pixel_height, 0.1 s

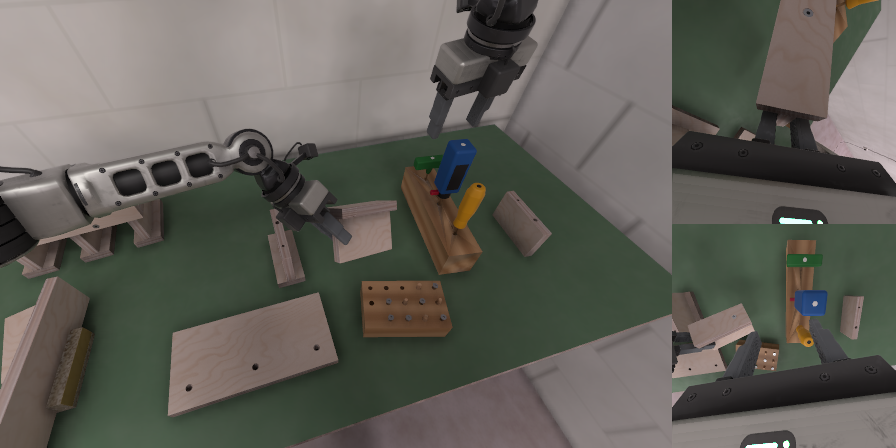R 187 243 412, 0 98 19, 93 -7 37, 64. L 6 406 313, 64 76 -14, 57 -58 -57, 17. Base. Head 0 50. Camera 536, 0 77 64, 100 0 0

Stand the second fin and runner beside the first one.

R438126303512484498500 L335231143481495498483 B500500500 E501500
